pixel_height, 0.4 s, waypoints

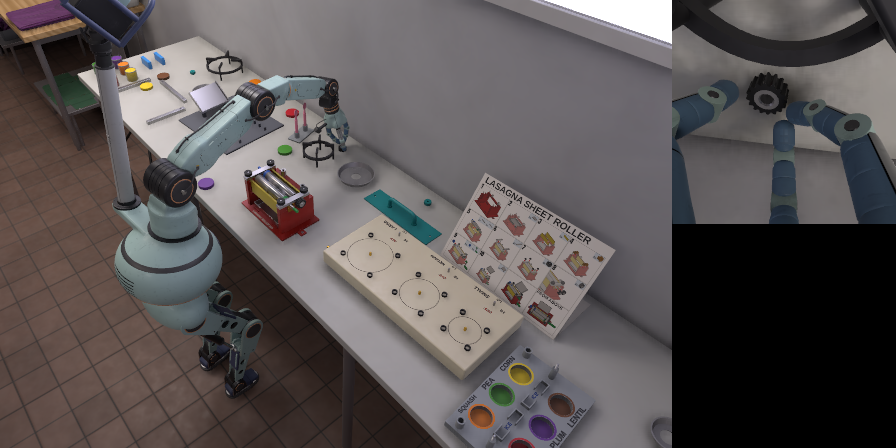R 22 1219 1761, 24 97 4, -20 1 98, 29, tips 0 -47 147, 9 5 147, -9 5 147. Base. Camera 1250, 0 69 72, 100 0 0

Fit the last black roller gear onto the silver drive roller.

R340142018500500500499i500500500m500500500 B500500500
